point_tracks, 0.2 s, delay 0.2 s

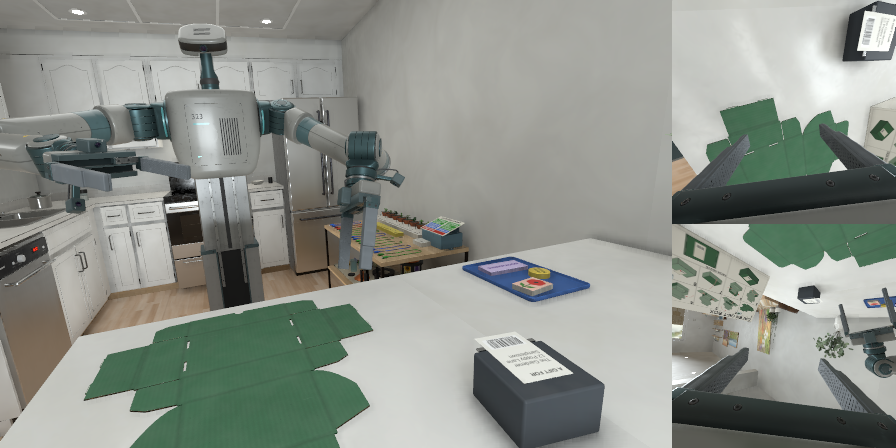R -301 -76 553, 89 20 -40, 44 -23 87, 128. L 37 84 732, -9 98 -15, 28 -12 -95, 128. Base. Camera 1325, -6 -97 -22
0: (100.4, 165.5, 0.601)
1: (99.0, 181.2, 0.489)
2: (184.7, 170.6, 0.617)
10: (357.4, 207.1, 0.750)
11: (365.4, 262.0, 0.661)
12: (342.0, 262.8, 0.802)
base: (0.000, 0.000, 0.000)

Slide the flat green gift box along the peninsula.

0: (75.9, 175.9, 0.566)
1: (54.8, 248.9, 0.488)
2: (133.5, 174.6, 0.508)
10: (357.4, 207.1, 0.750)
11: (365.4, 262.1, 0.661)
12: (342.0, 262.8, 0.802)
